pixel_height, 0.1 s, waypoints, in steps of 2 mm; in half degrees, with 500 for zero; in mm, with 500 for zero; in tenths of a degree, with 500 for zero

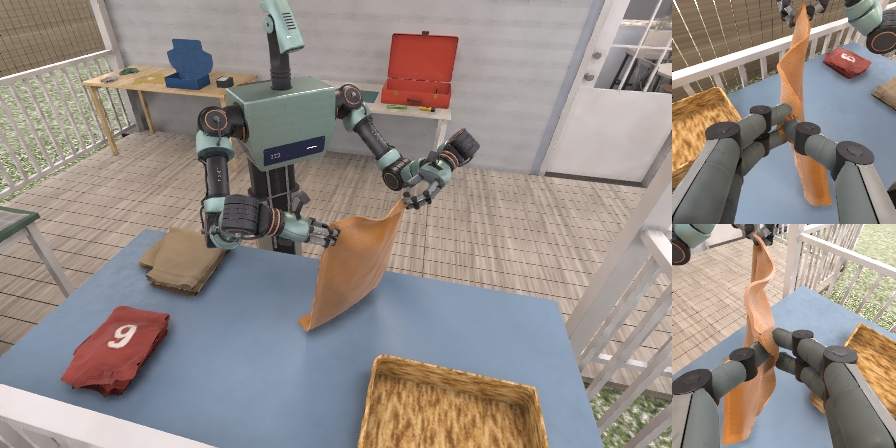R 1 530 676, 81 47 35, 46 -13 -88, 0, tips 0 -20 143, 12 -3 145, -12 -2 144. L 203 531 825, -69 46 -56, -62 2 78, 0, tips 0 6 144, 12 -1 146, -12 -2 146. Base. Camera 1761, 1 59 81, 100 -1 0

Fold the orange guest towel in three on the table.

R333228623496498496499t500529485i500477485m500481488 L409196623494503498501t500471480i500524485m500525485 B500500500
